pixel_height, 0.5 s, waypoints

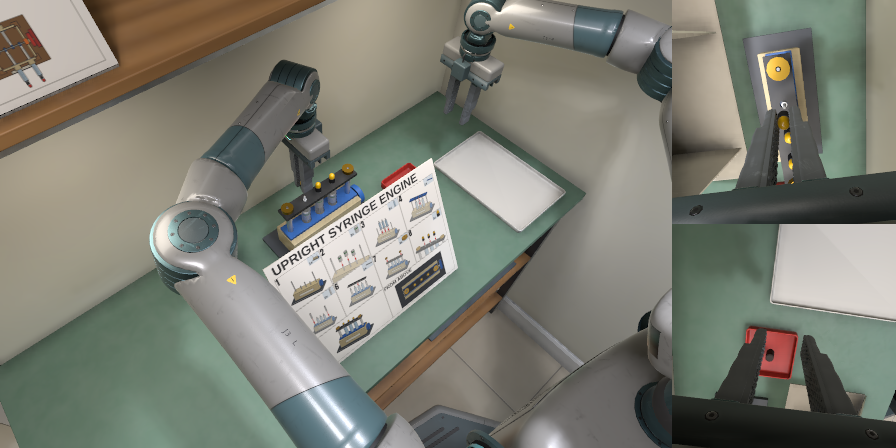R 287 757 830, 0 100 0, 64 0 -77, 38. L -71 762 619, 0 100 0, -65 0 76, 12. Base. Camera 977, 0 83 56, 100 0 0

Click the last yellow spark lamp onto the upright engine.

R456112220 L303190188500500500488 B500500500
